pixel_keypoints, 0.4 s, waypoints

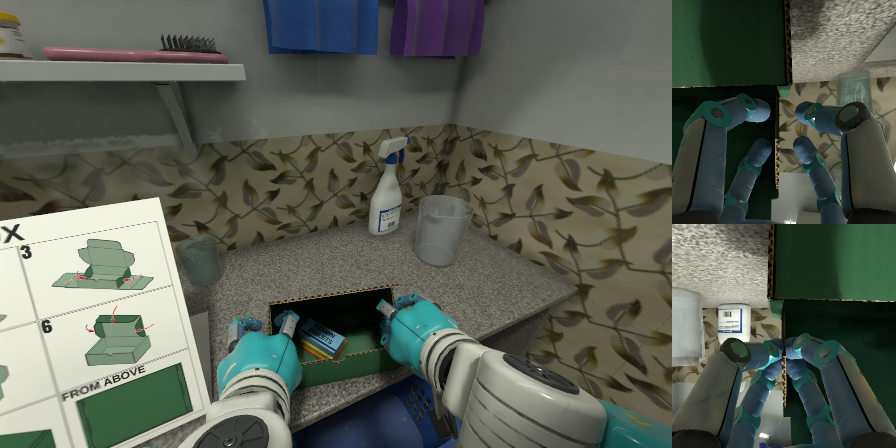R 85 133 379, -20 -1 98, -78 -60 -16, 1, tips 0 -7 122, 7 0 122, 0 7 122, -8 0 122. L -94 156 349, -18 -1 98, -65 75 -11, 31, tips 0 21 123, 23 0 122, 0 -24 122, -20 0 123. Base. Head -12 30. Camera 402, 0 -87 -50

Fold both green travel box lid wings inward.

R603691503559636501551626503t500526479i464499464m500463461r536499464 L419759471419689481443648480t500500500i498500501m500502501r498500500
